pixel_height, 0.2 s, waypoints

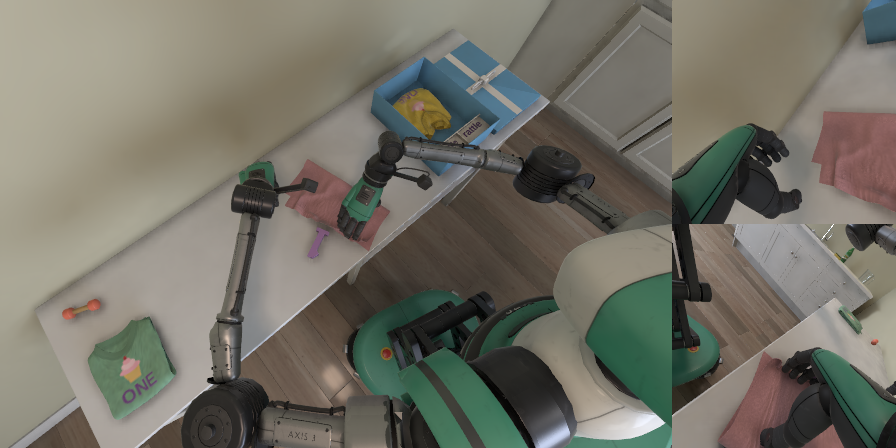R 73 744 275, -1 100 -1, -54 -1 -84, 79, tips 15 -1 124, 21 93 125, 4 92 125, -13 90 122, -28 92 108. L -150 671 327, 0 100 4, 25 4 -97, 46, tips 15 -16 125, 21 -77 126, 4 -78 125, -13 -78 122, -27 -80 109. Base. Camera 759, 1 94 34, 100 -1 0

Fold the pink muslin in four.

R361222012500500500511t500495500i500505500m500508500r500503500l500504499 L272190088500500500501t500500500i500500500m500500500r500500500l500499500 B500500500
